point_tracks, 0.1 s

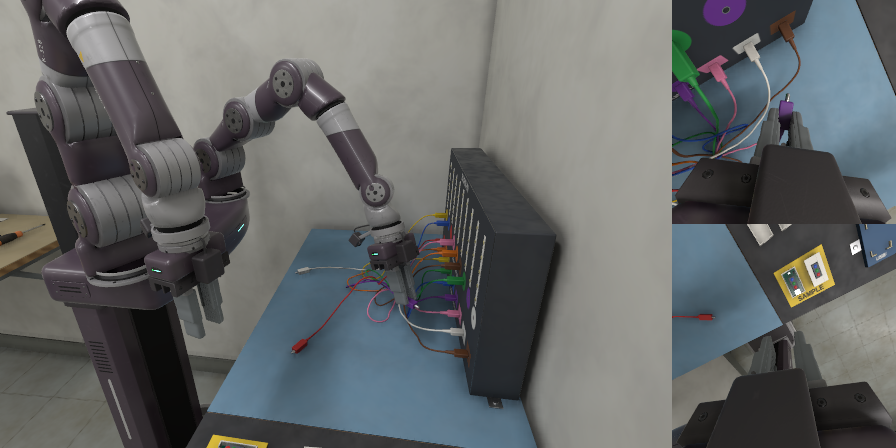R -189 139 529, 7 93 37, -46 36 -81, 26. L 143 148 757, 27 96 11, -76 28 -58, 15. Base. Camera 562, -3 -92 -40
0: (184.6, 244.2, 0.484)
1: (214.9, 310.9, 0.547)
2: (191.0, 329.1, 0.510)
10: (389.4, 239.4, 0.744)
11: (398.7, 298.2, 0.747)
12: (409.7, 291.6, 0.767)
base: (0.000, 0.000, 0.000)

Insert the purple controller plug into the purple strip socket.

0: (184.6, 244.3, 0.484)
1: (214.8, 310.9, 0.547)
2: (190.9, 329.2, 0.510)
10: (394.8, 236.7, 0.730)
11: (409.6, 294.0, 0.740)
12: (414.5, 289.6, 0.754)
